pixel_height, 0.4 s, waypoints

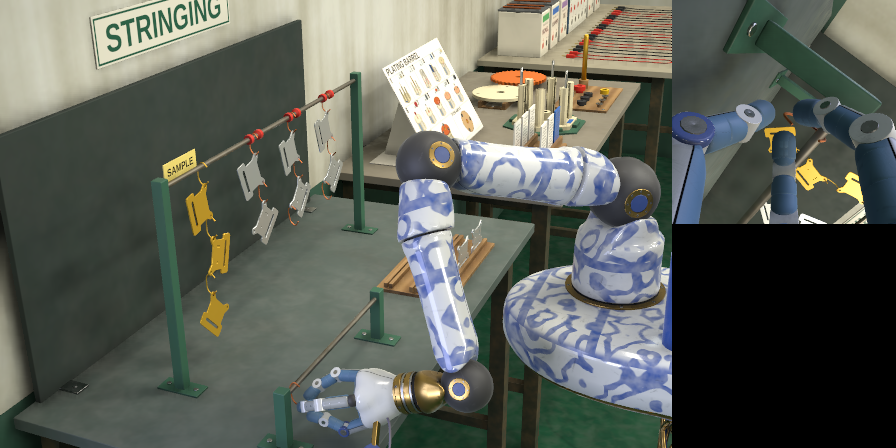R -66 799 1219, -89 31 32, -30 -95 7, 16, tips 0 -16 147, 14 8 147, -14 8 147. Base. Camera 855, -1 38 92, 100 4 0

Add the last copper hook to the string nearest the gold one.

R304405052504491498493t500502499i497498499m503498500
